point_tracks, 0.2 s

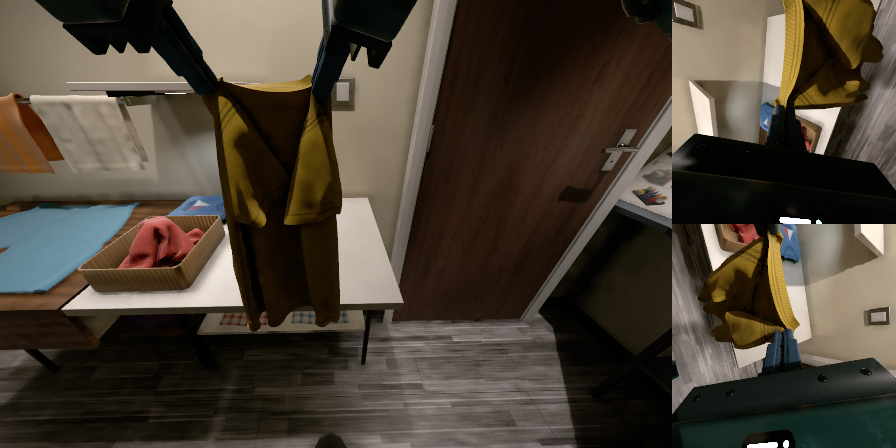R -15 -161 253, -34 24 91, -6 -97 24, 3. L -151 -163 252, 8 24 97, -7 97 -23, 3. Base. Head -1 31. Camera 427, 0 -85 -52
0: (374.6, -73.0, 0.144)
1: (322.2, 88.6, 0.251)
2: (321.3, 72.1, 0.256)
10: (69.7, -93.6, 0.136)
11: (198.8, 86.1, 0.249)
12: (202.9, 69.7, 0.255)
base: (0.000, 0.000, 0.000)
head: (-0.020, 0.548)

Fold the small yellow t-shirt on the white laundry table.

0: (386.5, -24.2, 0.157)
1: (331.3, 108.8, 0.264)
2: (330.3, 93.9, 0.268)
10: (104.9, -38.1, 0.148)
11: (213.1, 107.6, 0.262)
12: (216.4, 92.8, 0.267)
